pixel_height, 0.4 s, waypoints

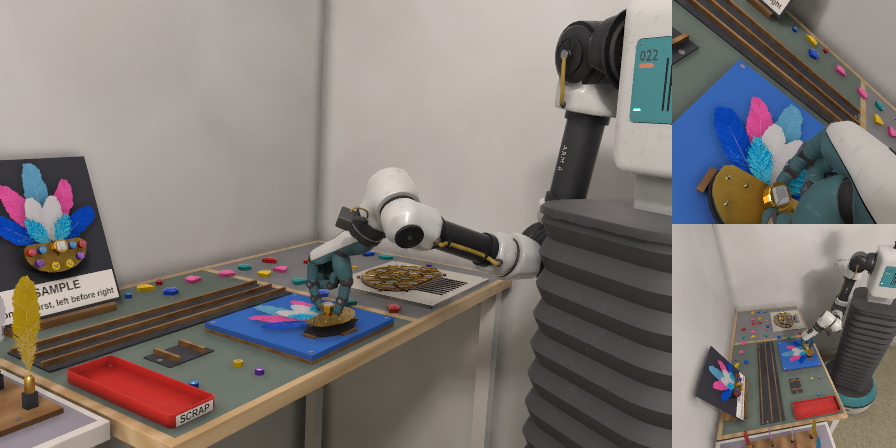R 0 336 1094, 0 100 0, -81 0 59, 11, tips 15 29 125, 15 66 125, 6 45 70, -10 41 62, -22 41 55. Base. Camera 391, 1 18 98, 100 -4 0

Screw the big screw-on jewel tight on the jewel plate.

R328304055500500500503t489499499i510501500m500500500r500500500l501500499
